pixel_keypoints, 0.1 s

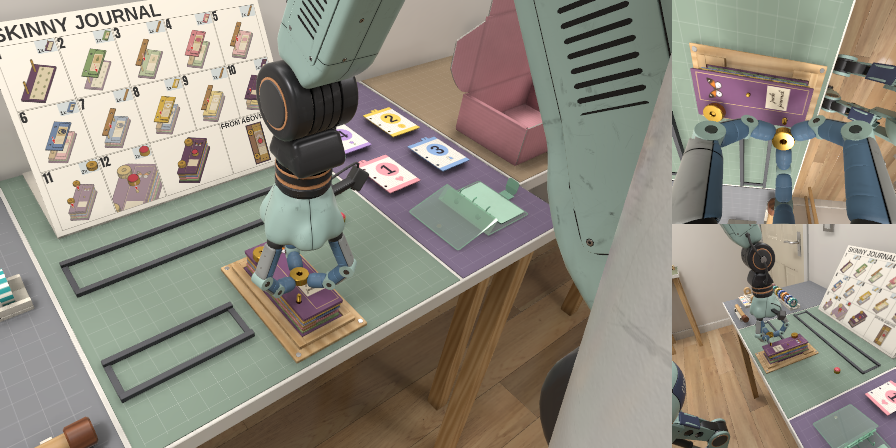R -45 71 699, -7 76 64, 27 63 -73, 19, tips 0 -19 132, 15 8 132, -15 8 132. Base. Camera 582, 7 -77 -64

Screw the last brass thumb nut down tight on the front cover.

R466470500460574492464595507t500501500i498498499m502499499 B500500500
